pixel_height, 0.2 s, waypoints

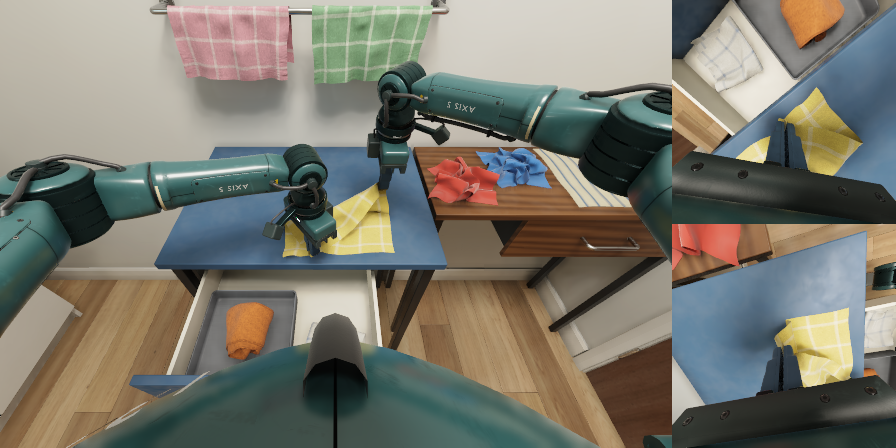R 106 392 477, 0 100 7, 0 7 -100, 2. L -49 477 361, 1 100 1, -61 0 80, 2. Base. Head 0 48. Camera 666, 0 74 67, 100 0 0

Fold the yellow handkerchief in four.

R383181274500500500503 L312246190500500500501 E500500
